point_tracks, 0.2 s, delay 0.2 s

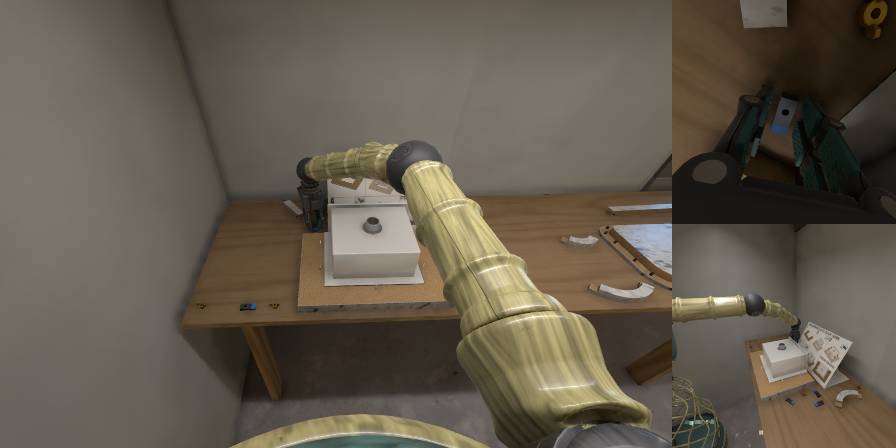R -87 -4 1137, 3 80 60, 93 -24 27, 32. Base. Head -19 41. Camera 1610, 0 -75 -66
0: (310.6, 196.2, 1.065)
1: (306.7, 223.7, 1.130)
2: (319.2, 220.6, 1.144)
base: (0.000, 0.000, 0.000)
head: (-0.329, 0.720)

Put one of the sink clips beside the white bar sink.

0: (310.7, 196.0, 1.065)
1: (310.7, 222.5, 1.134)
2: (315.5, 221.3, 1.139)
